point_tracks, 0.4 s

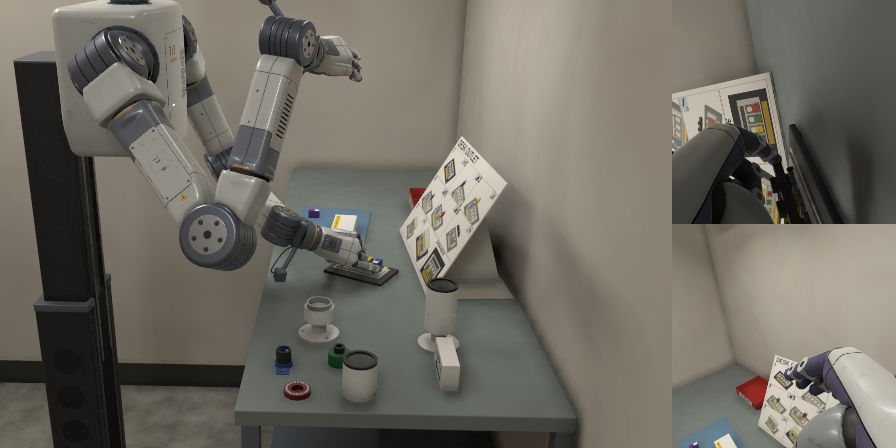R -32 -273 1351, -21 33 92, 85 -41 33, 96, tips 15 -12 123, 21 106 124, 4 106 125, -13 107 122, -28 104 102. L 52 92 1695, 44 29 85, -85 -17 50, 61, tips 16 5 124, 15 -97 125, 6 -44 65, -10 -42 58, -21 -41 53. Base. Camera 700, 2 -94 -34
0: (330.4, 37.2, 1.240)
1: (289.8, 84.8, 1.332)
2: (344.1, 63.3, 1.371)
3: (0.015, -0.012, 0.123)
4: (0.021, 0.106, 0.124)
5: (0.004, 0.106, 0.125)
6: (-0.013, 0.107, 0.122)
7: (-0.028, 0.104, 0.102)
10: (334.3, 249.7, 1.593)
11: (342.4, 259.7, 1.715)
12: (372.8, 266.7, 1.675)
13: (0.016, 0.005, 0.124)
14: (0.015, -0.097, 0.125)
15: (0.006, -0.044, 0.065)
16: (-0.010, -0.042, 0.058)
17: (-0.021, -0.041, 0.053)
base: (0.000, 0.000, 0.000)

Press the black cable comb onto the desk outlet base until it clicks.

0: (330.4, 37.2, 1.240)
1: (289.7, 84.8, 1.332)
2: (344.0, 63.3, 1.370)
10: (334.4, 252.9, 1.596)
11: (345.2, 263.3, 1.714)
12: (369.9, 269.1, 1.682)
13: (0.017, -0.004, 0.125)
14: (0.015, -0.088, 0.126)
17: (-0.021, -0.041, 0.052)
